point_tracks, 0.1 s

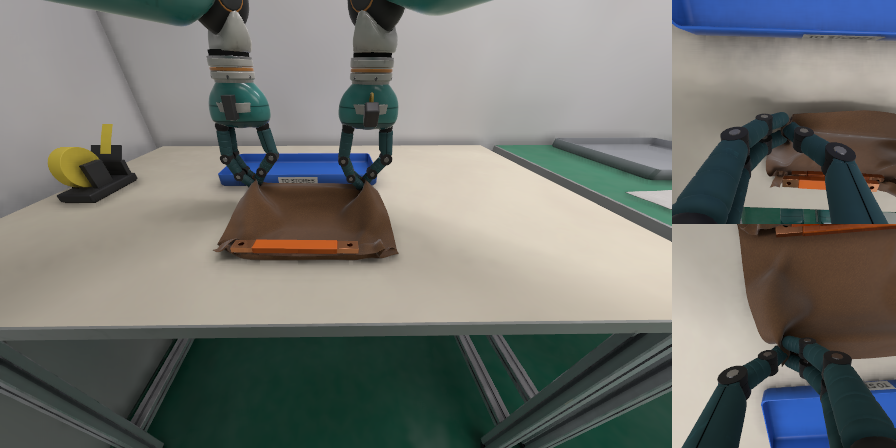R 49 -83 408, 0 82 57, -100 -1 1, 0, tips 0 -4 146, 12 7 147, -12 7 148. L -150 -86 409, -1 83 56, 100 2 0, 0, tips 0 8 146, 12 -3 147, -12 -3 147. Base. Head 0 34. Camera 225, 0 -83 -56
0: (367.8, 102.9, 0.339)
1: (367.5, 177.3, 0.407)
2: (356.5, 177.2, 0.408)
3: (0.000, -0.004, 0.146)
4: (0.012, 0.007, 0.147)
5: (-0.012, 0.007, 0.148)
10: (237.9, 101.4, 0.342)
11: (258.4, 175.8, 0.409)
12: (247.4, 175.6, 0.409)
13: (0.000, 0.008, 0.146)
14: (0.012, -0.003, 0.147)
15: (-0.012, -0.003, 0.147)
base: (0.000, 0.000, 0.000)
head: (0.001, 0.600)

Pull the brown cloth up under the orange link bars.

0: (370.6, 96.7, 0.312)
1: (369.8, 177.5, 0.380)
2: (358.0, 177.3, 0.381)
3: (0.000, 0.019, 0.132)
4: (0.012, -0.012, 0.138)
5: (-0.012, -0.013, 0.138)
10: (229.8, 95.9, 0.316)
11: (253.2, 176.3, 0.383)
12: (241.5, 176.1, 0.383)
13: (0.000, -0.015, 0.133)
14: (0.012, 0.015, 0.137)
15: (-0.012, 0.015, 0.137)
